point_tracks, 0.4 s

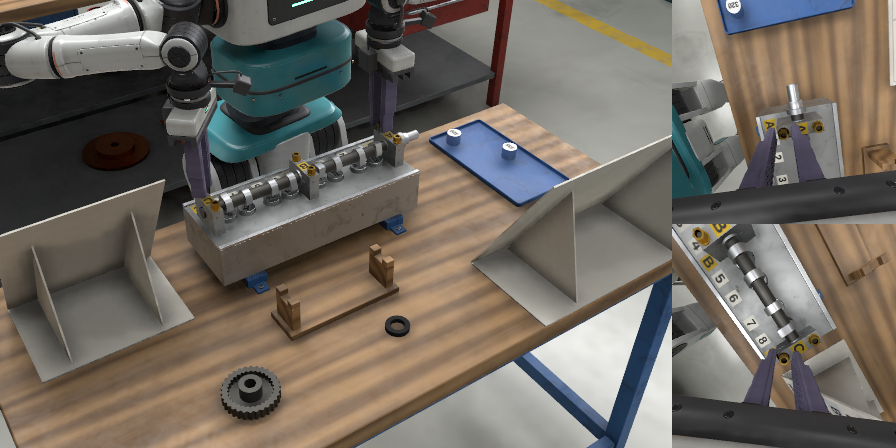R -231 -67 1411, 0 78 62, -14 61 -78, 23. L 87 -196 1572, 0 78 62, 51 53 -68, 23. Base. Camera 995, 0 -78 -62
0: (193.1, 124.1, 1.336)
1: (203.8, 176.9, 1.427)
2: (197.1, 191.5, 1.394)
10: (382.6, 63.7, 1.497)
11: (386.7, 125.6, 1.557)
12: (374.4, 115.4, 1.586)
base: (0.000, 0.000, 0.000)

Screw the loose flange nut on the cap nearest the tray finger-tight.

0: (193.0, 124.2, 1.336)
1: (193.0, 179.0, 1.423)
2: (208.3, 189.5, 1.399)
10: (383.1, 63.8, 1.497)
11: (392.0, 121.3, 1.570)
12: (369.2, 119.7, 1.574)
